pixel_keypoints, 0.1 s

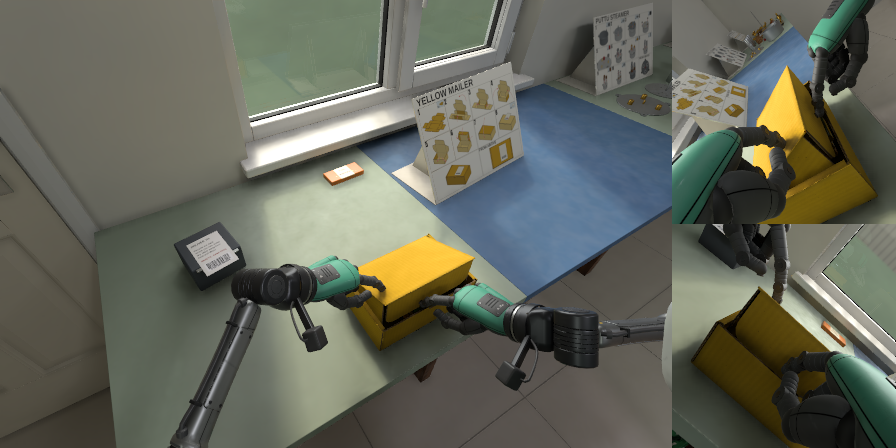R 216 190 657, -13 55 82, -60 -70 37, 0, tips 33 78 94, 29 109 122, 5 41 64, -10 37 59, -22 37 55. L 27 148 650, 21 59 78, -79 58 -22, 0, tips 33 -78 95, 30 -111 121, 5 -40 64, -10 -38 59, -22 -37 55. Base. Camera 679, -2 -71 -70

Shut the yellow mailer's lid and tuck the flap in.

R650609485624656483616643484i501505498m500500500r500500501l500500500 L501581509509631508517621508t500500500i500506502m500500500r500500500l500500500 B500500500
